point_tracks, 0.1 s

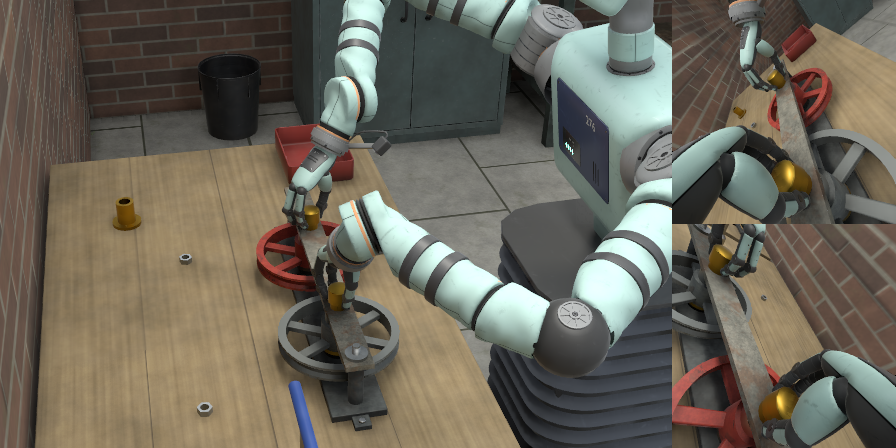R -41 -10 1622, 0 84 54, -75 36 -55, 24, tips 9 20 104, 19 57 105, 3 57 106. L 3 105 1439, 1 85 53, 53 44 -72, 24, tips 15 -21 104, 19 -59 105, 3 -56 104. Base. Camera 970, 0 -85 -53
0: (308.5, 152.1, 1.558)
1: (320.1, 212.2, 1.635)
2: (299.2, 221.8, 1.610)
3: (0.009, 0.020, 0.104)
4: (0.019, 0.057, 0.105)
5: (0.003, 0.057, 0.106)
10: (336.7, 225.3, 1.376)
11: (345.1, 303.5, 1.424)
12: (329.1, 288.4, 1.455)
13: (0.015, -0.021, 0.104)
14: (0.019, -0.059, 0.105)
15: (0.003, -0.056, 0.104)
base: (0.000, 0.000, 0.000)

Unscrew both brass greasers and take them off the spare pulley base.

0: (308.3, 152.2, 1.558)
1: (314.4, 212.7, 1.634)
2: (305.0, 221.4, 1.612)
3: (0.011, 0.030, 0.102)
4: (0.018, 0.050, 0.104)
5: (0.004, 0.052, 0.104)
10: (337.8, 225.3, 1.376)
11: (345.5, 299.2, 1.432)
12: (329.8, 291.6, 1.448)
13: (0.020, -0.039, 0.099)
14: (0.016, -0.045, 0.101)
15: (0.003, -0.053, 0.103)
